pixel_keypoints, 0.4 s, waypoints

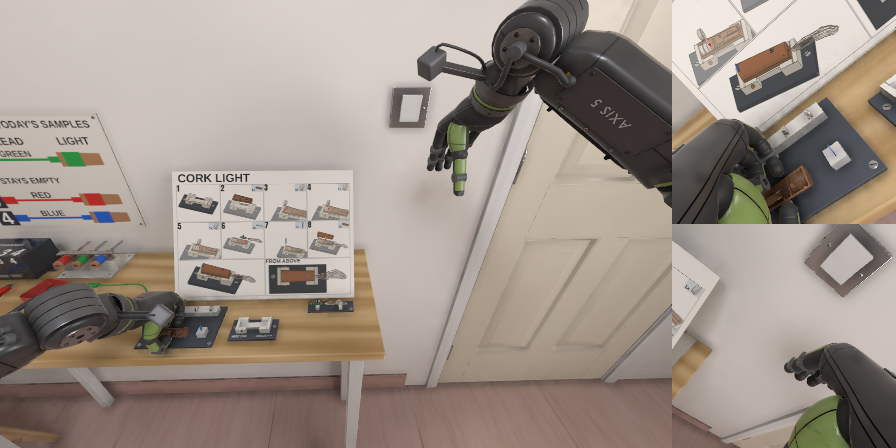R 194 -86 464, 0 86 52, -2 -52 86, 96, tips 15 -12 123, 21 106 124, 4 106 125, -13 107 122, -28 104 102. L -331 224 534, 1 84 55, 0 55 -84, 15, tips 17 -24 106, 18 -65 107, 6 -44 73, -10 -40 65, -21 -39 58. Base. Camera 1275, 0 -86 -52

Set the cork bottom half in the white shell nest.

R624316500 L315601499335671506342653493t501494500i501506501m500500502r500500501l500500501 B500500500
